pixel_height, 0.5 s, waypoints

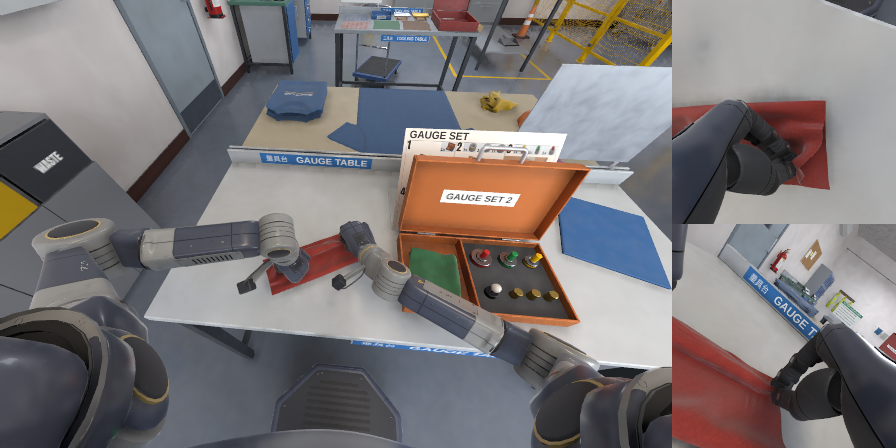R 23 581 392, -20 86 47, -33 -51 79, 0, tips 12 38 125, 19 51 125, 8 48 124, -10 43 56, -22 42 51. L -154 579 304, -53 68 50, -64 -71 30, 0, tips 13 -41 124, 19 -53 126, 6 -46 124, -10 -43 56, -22 -42 51. Base. Head 5 52. Camera 606, 0 79 61, 100 0 0

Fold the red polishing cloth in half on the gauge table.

R343238028499500499554t504474500i505533500m498534501r500497509l501498508 L278265027499500500555t502531500i504472498m501460500r500502507l501502506 B500500500
